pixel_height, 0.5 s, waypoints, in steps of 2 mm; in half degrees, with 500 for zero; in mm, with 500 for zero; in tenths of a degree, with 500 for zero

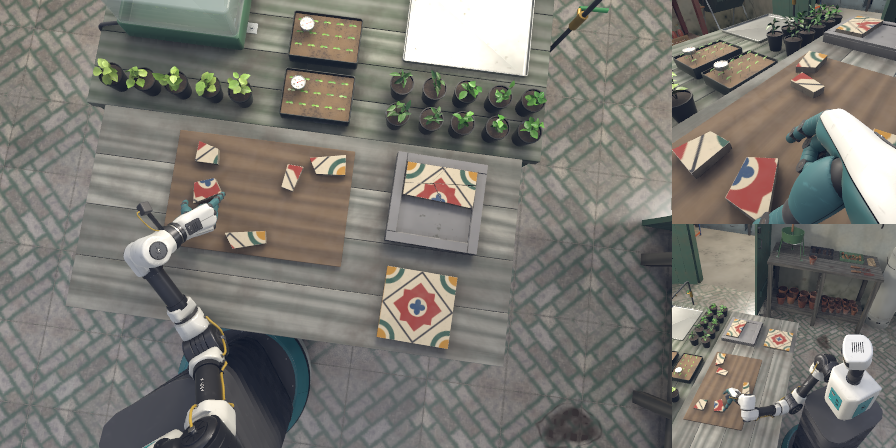R -362 1152 189, -12 80 59, 98 -1 22, 62, tips 15 -6 124, 15 99 126, 6 44 74, -10 41 66, -22 39 60. Base. Camera 2042, 0 99 10, 100 0 0

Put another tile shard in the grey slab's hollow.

R204190427500500500499t500500500m500500499l500500500 B500500500
